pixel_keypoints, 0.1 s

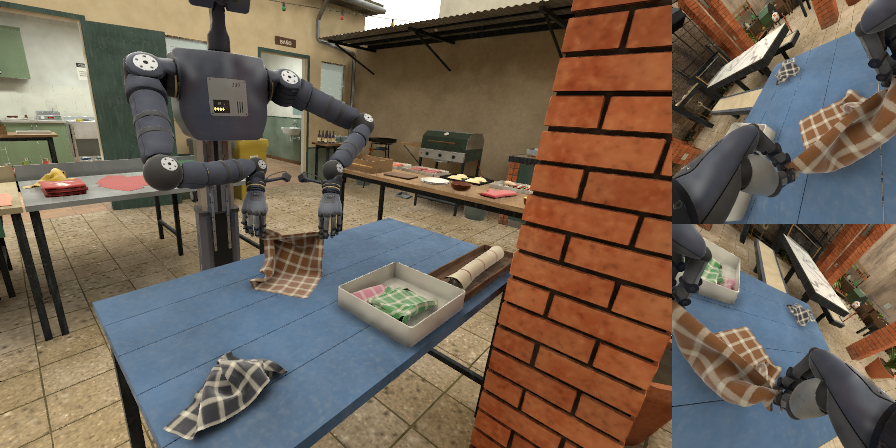R -244 30 1100, -4 95 31, 17 32 -93, 0, tips 16 39 125, 22 51 126, 4 47 125, -13 47 121, -28 49 110. L -40 35 1116, -5 95 31, 5 -31 95, 0, tips 15 -37 125, 22 -51 126, 6 -49 125, -13 -47 122, -28 -49 109. Base. Camera 529, 4 -95 -32

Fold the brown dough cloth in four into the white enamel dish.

R425466527426517525426520525t505541477i496476487m501488493r500500500l500500500 L487469526487519524487522524t506458477i497524488m498511494r500500500l500500500 B500500500
